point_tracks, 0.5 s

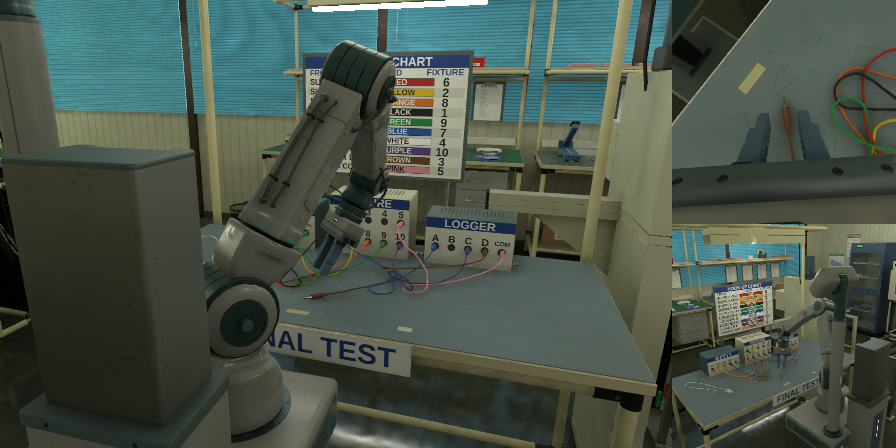R -31 94 1076, -46 88 6, -40 -27 88, 28. Base. Camera 466, 0 -96 -28
0: (346.1, 217.5, 1.069)
1: (325.0, 269.1, 1.055)
2: (317.0, 261.6, 1.097)
base: (0.000, 0.000, 0.000)

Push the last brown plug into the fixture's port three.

0: (342.9, 224.4, 1.071)
1: (323.0, 276.4, 1.054)
2: (313.8, 269.0, 1.095)
